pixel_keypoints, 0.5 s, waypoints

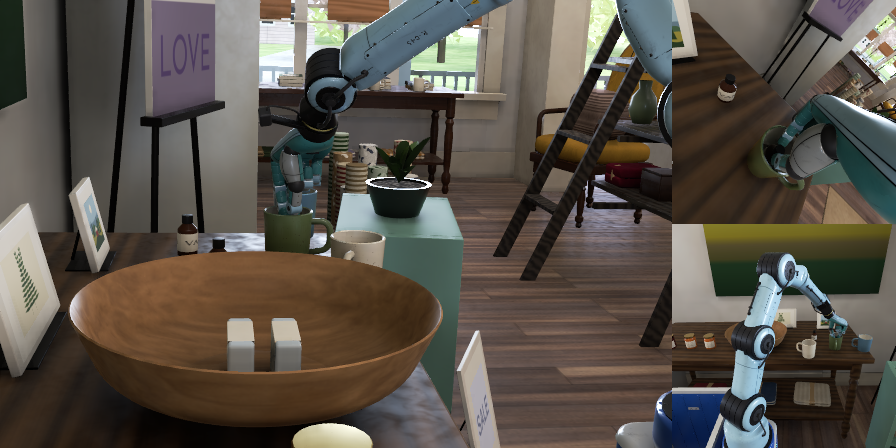R -80 -17 1441, -4 97 23, -38 -23 90, 6, tips 18 38 148, 19 70 150, 8 53 77, -12 50 68, -26 49 62. Camera 404, 4 -97 -23

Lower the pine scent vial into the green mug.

R454380500455489499449483502t500499500i500501500m500500500r500500500l500500500
